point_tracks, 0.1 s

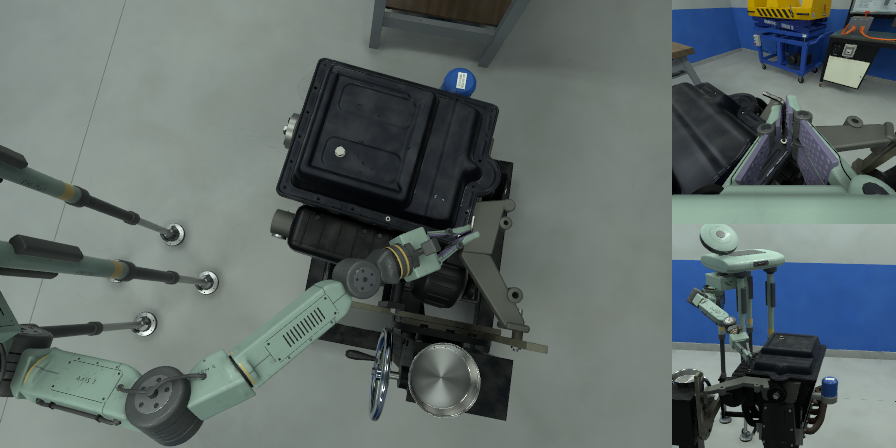R 252 21 878, 88 -30 37, 38 91 -15, 4. Camera 1885, 0 -17 -99
0: (413.7, 253.6, 0.833)
1: (461.1, 227.9, 0.879)
2: (466.2, 239.1, 0.876)

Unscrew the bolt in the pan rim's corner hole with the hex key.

0: (417.1, 260.2, 0.834)
1: (460.5, 228.8, 0.882)
2: (465.9, 237.6, 0.879)
